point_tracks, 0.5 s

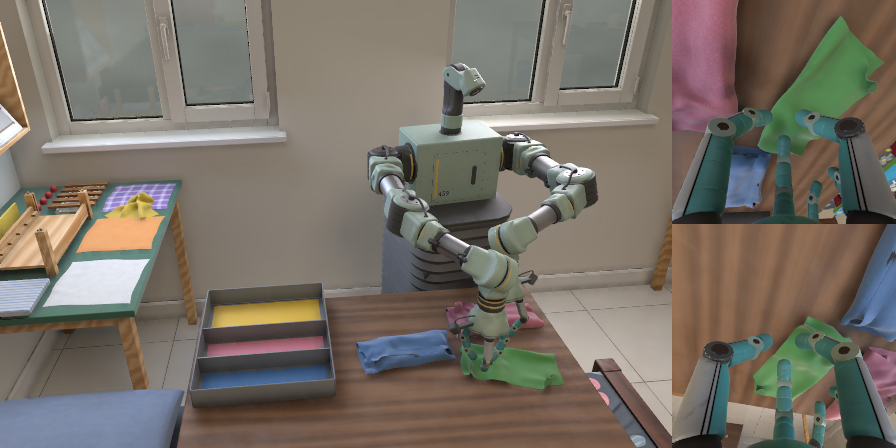R 338 309 1303, 2 88 47, 13 -47 87, 31, tips 0 -24 147, 20 11 147, -20 12 147. L 413 260 1417, 4 94 33, 82 16 -55, 31, tips 0 24 146, 20 -12 147, -20 -12 147. Base. Camera 973, -2 -88 -47
0: (488.2, 315.3, 1.247)
1: (483.5, 365.1, 1.281)
2: (481.5, 350.2, 1.325)
3: (0.000, -0.024, 0.147)
4: (0.020, 0.011, 0.147)
5: (-0.020, 0.012, 0.147)
10: (503.5, 283.5, 1.377)
11: (510.6, 329.9, 1.403)
12: (490.7, 324.5, 1.431)
13: (0.000, 0.024, 0.146)
14: (0.020, -0.012, 0.147)
15: (-0.020, -0.012, 0.147)
base: (0.000, 0.000, 0.000)

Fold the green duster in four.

0: (486.7, 316.2, 1.244)
1: (482.6, 369.0, 1.270)
2: (479.6, 348.4, 1.331)
3: (0.000, -0.033, 0.146)
4: (0.028, 0.017, 0.147)
5: (-0.028, 0.016, 0.147)
10: (511.3, 304.8, 1.371)
11: (518.7, 349.2, 1.408)
12: (491.9, 338.8, 1.445)
13: (0.000, 0.033, 0.146)
14: (0.028, -0.016, 0.147)
15: (-0.028, -0.016, 0.147)
